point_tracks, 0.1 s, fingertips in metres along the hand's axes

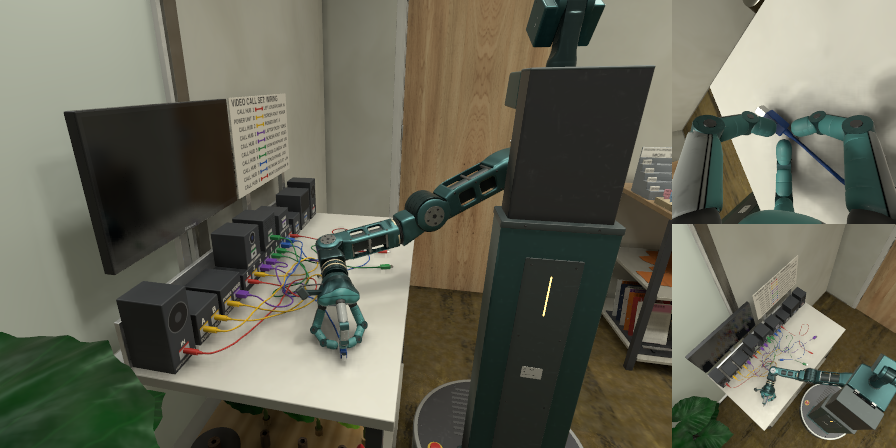R 14 264 796, 9 95 -28, -10 29 95, 20, tips 0 -19 136, 16 9 136, -16 9 137. Base. Camera 535, -1 -94 -35
0: (336.3, 291.0, 0.830)
1: (342.8, 348.3, 0.777)
2: (340.6, 347.9, 0.815)
3 thumb: (0.000, -0.019, 0.136)
4 index: (0.016, 0.009, 0.136)
5 middle: (-0.016, 0.009, 0.137)
base: (0.000, 0.000, 0.000)

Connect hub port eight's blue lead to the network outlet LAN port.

0: (336.5, 291.4, 0.831)
1: (343.1, 348.7, 0.778)
2: (340.9, 348.2, 0.816)
3 thumb: (0.000, -0.018, 0.136)
4 index: (0.015, 0.009, 0.136)
